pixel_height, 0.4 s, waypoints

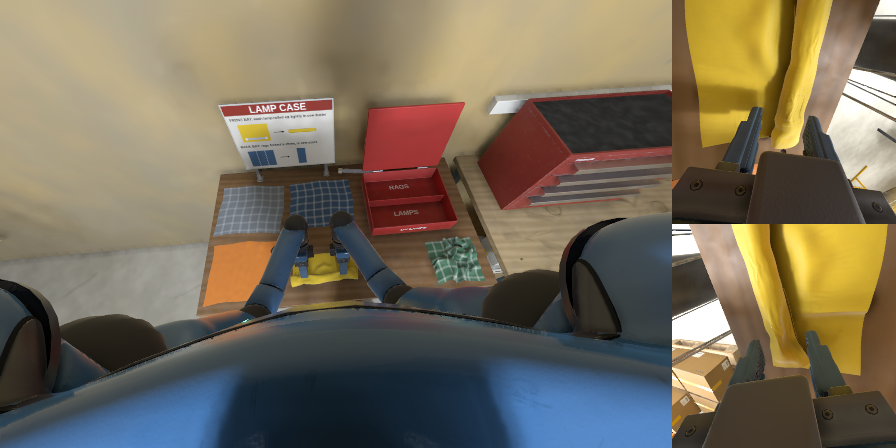R 26 868 257, 4 91 -41, -10 42 90, 46. L -124 867 243, 4 91 -41, 9 -41 -91, 46. Base. Head -6 63. Camera 920, 0 89 46, 100 0 0

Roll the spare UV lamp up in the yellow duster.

R346269054537500505507 L300273055537500505507 B500500500
